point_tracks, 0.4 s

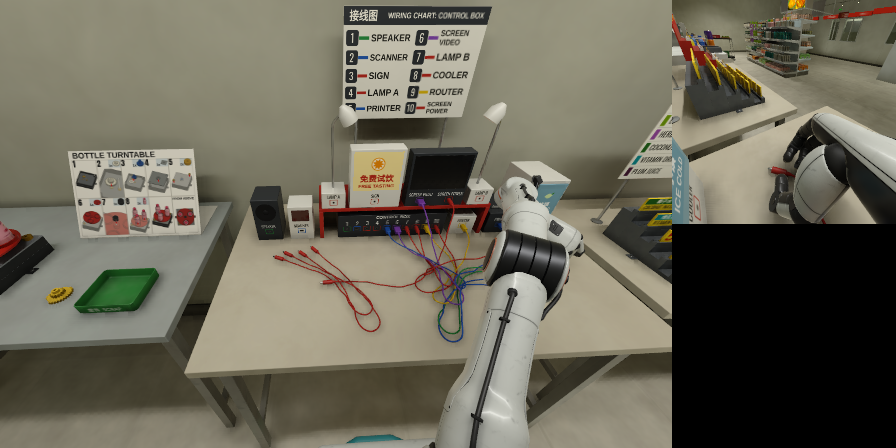R 717 83 876, 39 48 79, 66 45 -60, 11, tips 24 43 155, 25 90 157, 9 62 105, -14 57 94, -30 56 84. Base. Head -3 37. Camera 622, 0 -80 -60
0: (558.8, 231.6, 0.782)
1: (543.3, 245.5, 0.886)
2: (554.0, 250.2, 0.867)
3: (0.024, 0.043, 0.155)
4: (0.025, 0.090, 0.157)
5: (0.009, 0.062, 0.105)
6: (-0.014, 0.057, 0.094)
7: (-0.030, 0.056, 0.084)
base: (0.000, 0.000, 0.000)
head: (-0.051, 0.644)

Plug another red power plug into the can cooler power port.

0: (557.8, 231.7, 0.781)
1: (542.4, 245.8, 0.885)
2: (553.2, 250.6, 0.866)
3: (0.023, 0.043, 0.155)
4: (0.024, 0.090, 0.156)
5: (0.009, 0.061, 0.105)
